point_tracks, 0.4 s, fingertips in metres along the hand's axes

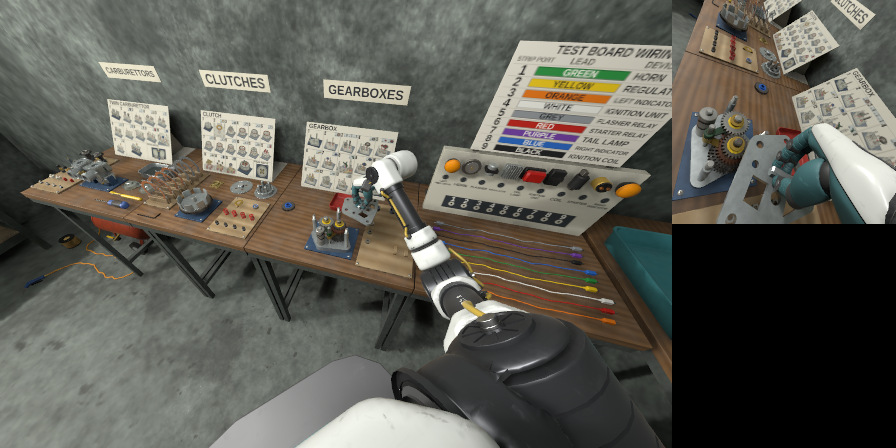R 89 -68 779, 0 69 72, -64 -55 53, 5, tips 15 37 124, 24 57 126, 6 57 125, -10 42 56, -22 42 51. Base. Head -29 46. Camera 688, 0 -69 -72
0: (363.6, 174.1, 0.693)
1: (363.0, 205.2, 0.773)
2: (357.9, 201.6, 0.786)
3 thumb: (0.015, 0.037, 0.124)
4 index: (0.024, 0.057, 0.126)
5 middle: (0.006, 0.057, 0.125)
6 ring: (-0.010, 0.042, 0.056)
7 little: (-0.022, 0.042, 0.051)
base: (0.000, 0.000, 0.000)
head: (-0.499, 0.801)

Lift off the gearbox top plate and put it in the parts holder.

0: (380.9, 171.9, 0.701)
1: (377.2, 202.9, 0.781)
2: (374.4, 199.4, 0.794)
3 thumb: (0.021, 0.079, 0.097)
4 index: (0.018, 0.031, 0.113)
5 middle: (0.004, 0.035, 0.112)
